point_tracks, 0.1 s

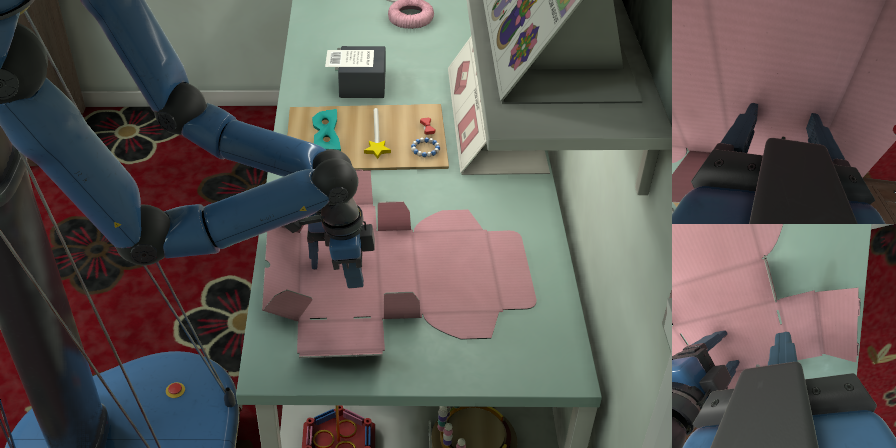R 33 98 1648, 16 74 65, -3 66 -75, 0. L 0 71 1824, 3 75 66, -100 0 5, 72. Base. Camera 1279, -3 -75 -66
0: (343.5, 228.3, 1.570)
1: (353.8, 274.7, 1.655)
2: (353.6, 282.8, 1.640)
10: (332.9, 212.9, 1.745)
11: (311.6, 259.5, 1.826)
12: (358.6, 259.4, 1.822)
base: (0.000, 0.000, 0.000)

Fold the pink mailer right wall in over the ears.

0: (374.9, 229.9, 1.568)
1: (386.9, 276.0, 1.653)
2: (387.0, 284.0, 1.638)
10: (332.6, 216.4, 1.751)
11: (311.3, 262.6, 1.833)
12: (358.4, 262.5, 1.829)
